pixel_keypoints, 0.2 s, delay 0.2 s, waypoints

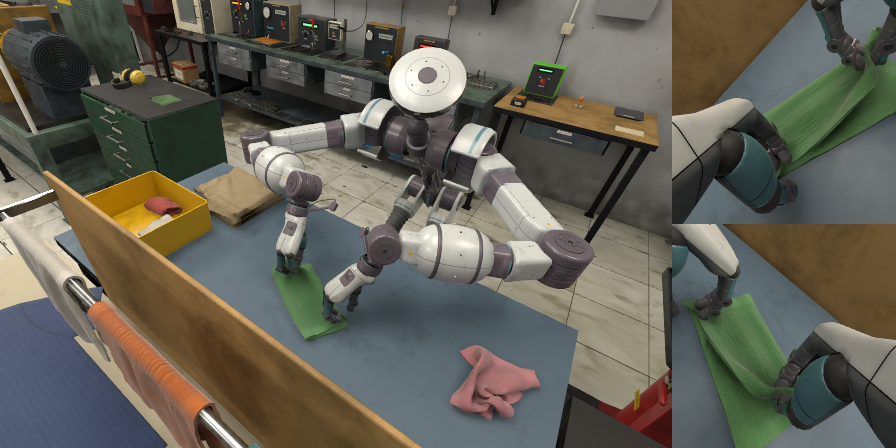R -127 130 1081, -1 74 68, -45 60 -66, 2, tips 23 50 151, 30 72 154, 6 73 153. L 20 244 993, 6 75 66, 89 -34 31, 25, tips 21 -35 153, 30 -81 154, 6 -81 155. Base. Camera 825, 5 -79 -61

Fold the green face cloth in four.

R454518494458558491456562496t501520492i499482493m500494497 L504587501514620503498632500t500500500i500499500m500499500 B500500500
